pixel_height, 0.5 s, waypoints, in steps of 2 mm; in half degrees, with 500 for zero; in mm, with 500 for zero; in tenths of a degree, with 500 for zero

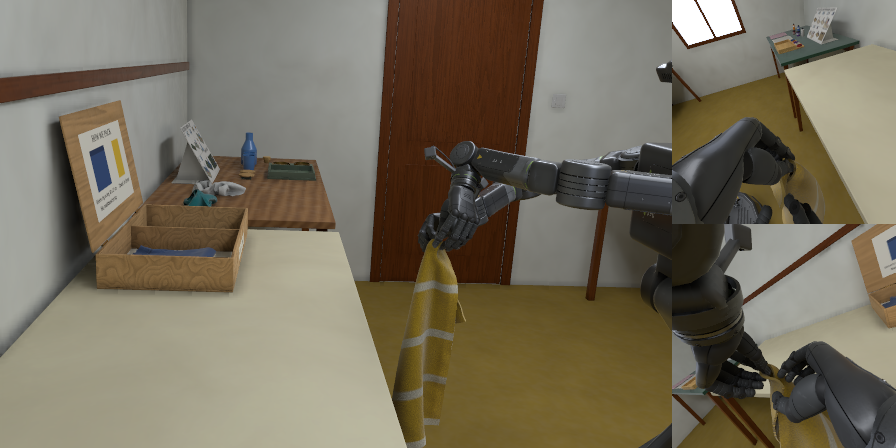R 274 408 1528, -1 34 -94, -98 -20 -6, 22, tips 16 31 123, 21 66 125, 4 68 125, -13 69 122, -27 72 110. L 252 394 1472, -40 92 -7, -17 0 99, 0, tips 15 -41 125, 22 -52 126, 4 -47 125, -12 -47 122, -28 -49 109. Base. Camera 1447, 1 24 97, 100 -5 0

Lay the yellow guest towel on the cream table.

R444248515500499500506t499495502i500502501m500500501r500500500l500499500 L438241526500500500500t506457473i495526486m502512493r500499500l500499500 B500500500
